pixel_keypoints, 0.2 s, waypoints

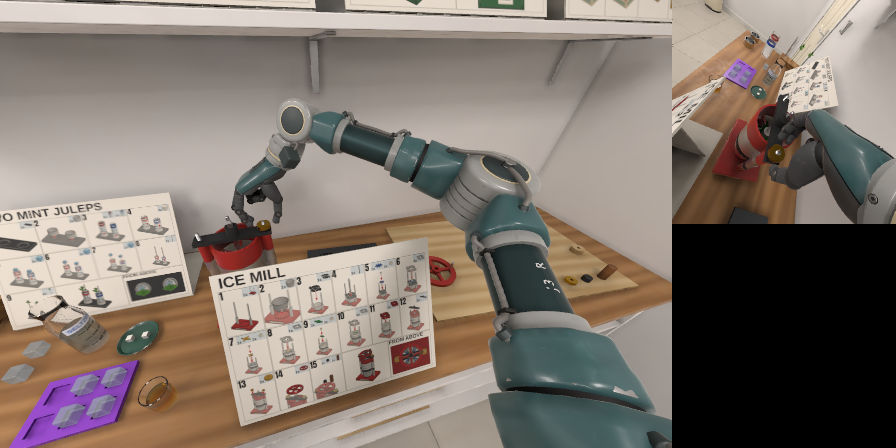R -164 -12 501, 0 80 60, -99 6 -8, 41, tips 16 19 124, 23 74 125, 7 75 125, -10 41 63, -22 40 57. Base. Head -14 37. Camera 570, 0 -79 -61

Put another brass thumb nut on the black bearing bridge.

R424391480447470480422471488t500500500i500500500m499499500r500500502l500500501 B500500500
